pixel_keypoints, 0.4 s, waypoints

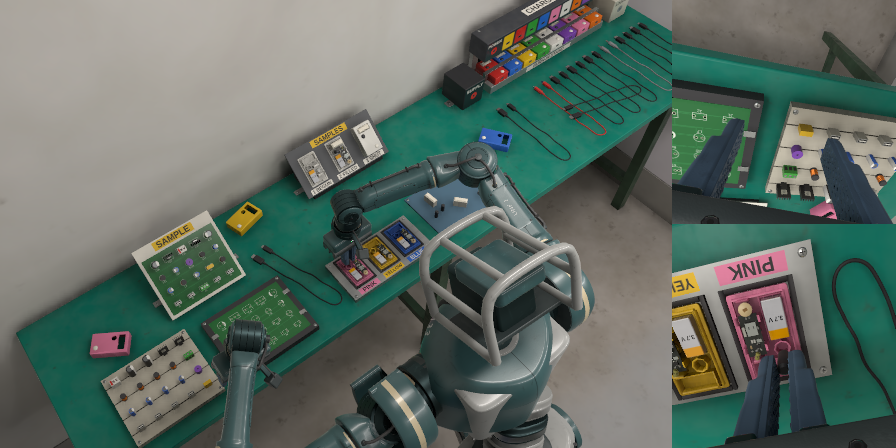R 30 83 1674, 3 58 81, -80 50 -33, 9. L -209 314 1440, -21 50 84, -79 42 -44, 60. Base. Camera 1474, -3 -59 -81

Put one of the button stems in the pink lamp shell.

R510512509515550507507556509 L406690500 B500500500
